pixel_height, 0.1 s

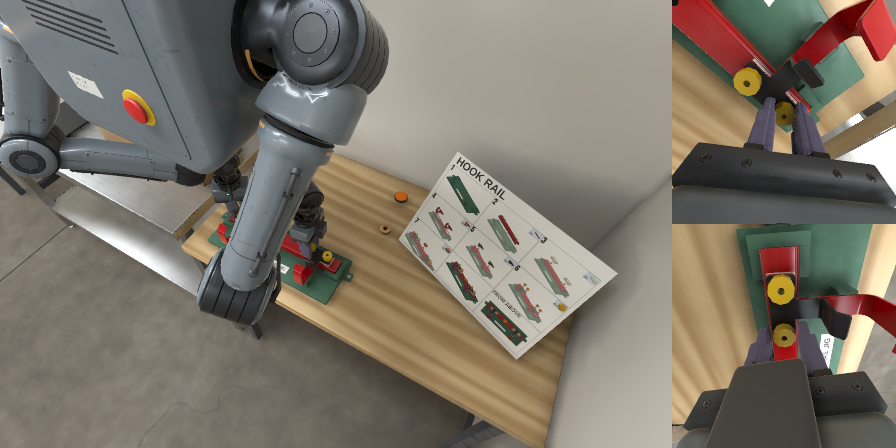R -75 850 544, 0 100 0, -39 0 -92, 34. L -281 852 661, 0 100 0, -99 0 -11, 23. Base. Camera 917, -1 81 59, 100 1 0

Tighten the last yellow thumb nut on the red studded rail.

R309245068500498500500 L239211066500500500477
